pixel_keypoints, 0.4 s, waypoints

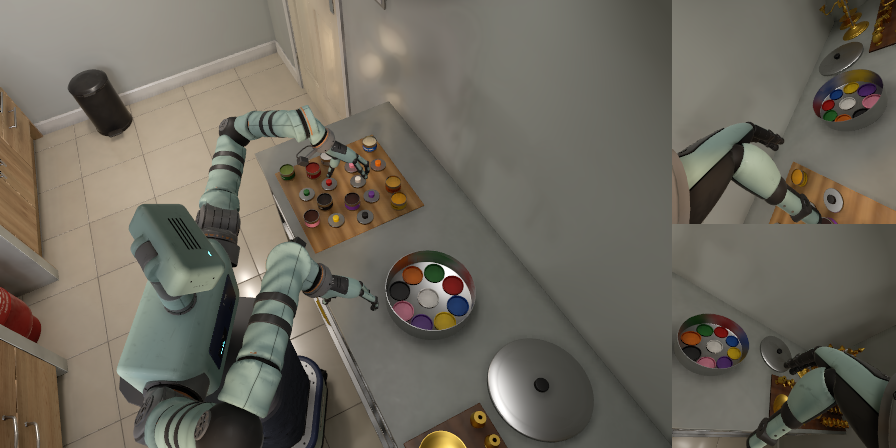R 28 162 936, 9 56 82, 99 2 -12, 81, tips 13 -10 103, 18 89 104, 3 90 105. L 31 -134 1221, 9 56 82, -99 -2 13, 81, tips 13 10 103, 18 -89 104, 3 -90 105. Base. Camera 1232, -9 -56 -82

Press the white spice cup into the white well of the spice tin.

R508574500488613500536616500 L504377549494422543520420547t500473503i500519503m500513500 B500500500
